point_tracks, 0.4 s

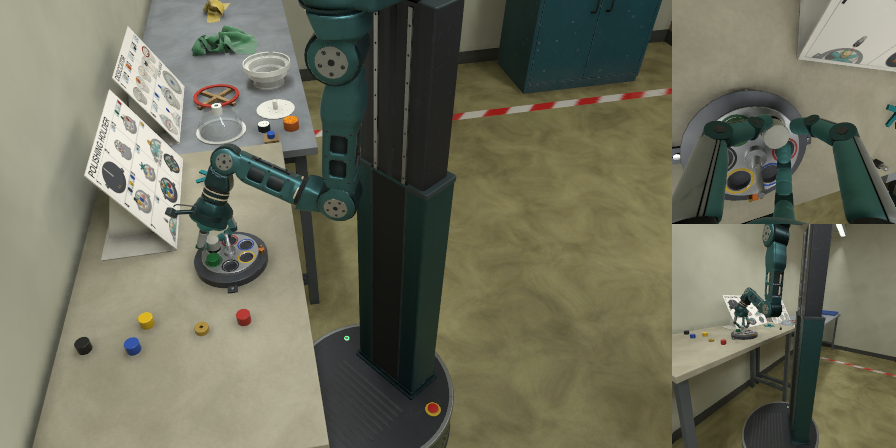R -314 33 1444, -22 53 82, 30 -76 58, 28, tips 0 -24 152, 14 8 148, -22 13 152. Base. Camera 1018, -4 -76 -65
0: (210.9, 209.6, 1.346)
1: (204.7, 243.7, 1.430)
2: (212.9, 228.8, 1.458)
3: (0.000, -0.024, 0.152)
4: (0.014, 0.008, 0.148)
5: (-0.022, 0.013, 0.152)
base: (0.000, 0.000, 0.000)

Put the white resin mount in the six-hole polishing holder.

0: (211.2, 212.3, 1.351)
1: (206.6, 243.3, 1.440)
2: (211.7, 234.1, 1.457)
3: (0.000, -0.012, 0.147)
4: (0.010, 0.006, 0.147)
5: (-0.007, 0.004, 0.145)
